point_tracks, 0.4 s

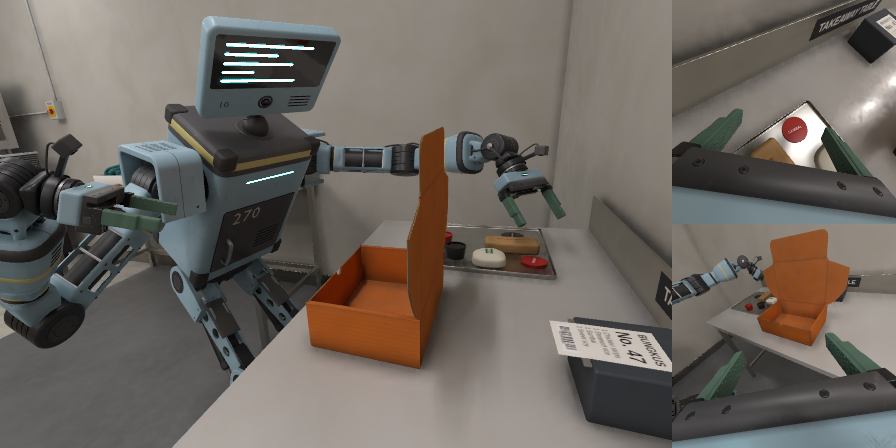R -283 -13 567, 94 19 28, 23 23 -94, 110. L 485 -16 830, 28 87 -40, -94 17 -29, 110. Base. Camera 376, -8 -95 -30
0: (75.7, 199.3, 0.534)
1: (169.2, 207.1, 0.629)
2: (149.7, 224.2, 0.506)
10: (514.7, 174.8, 0.878)
11: (517.6, 220.6, 0.811)
12: (559.8, 211.9, 0.849)
base: (0.000, 0.000, 0.000)

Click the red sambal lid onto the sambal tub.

0: (75.9, 199.5, 0.534)
1: (169.4, 207.3, 0.629)
2: (149.9, 224.4, 0.506)
10: (514.8, 174.9, 0.878)
11: (517.7, 220.7, 0.811)
12: (559.8, 211.9, 0.849)
base: (0.018, -0.058, 0.039)
